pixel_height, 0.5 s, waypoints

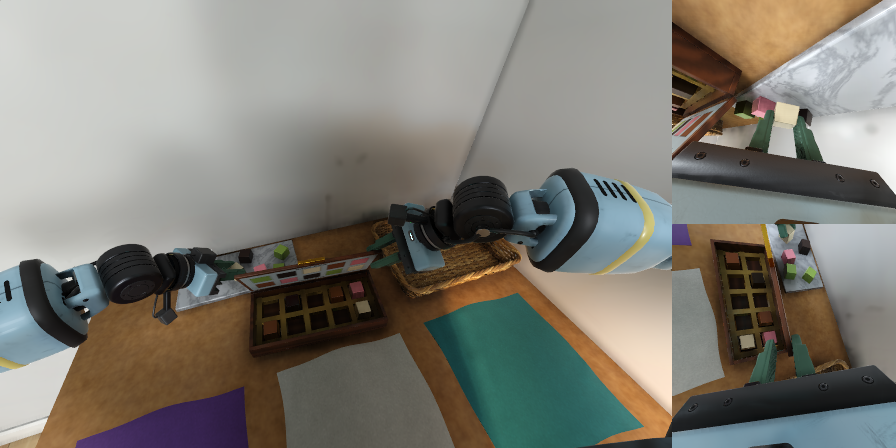R 79 377 311, -58 78 24, -19 -42 89, 22. L -240 469 347, 41 72 57, -81 -1 59, 28. Base. Head -6 43. Camera 526, 0 68 73, 100 0 0

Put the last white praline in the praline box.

R375255149 L202285077500469500499 B500500500 E499500
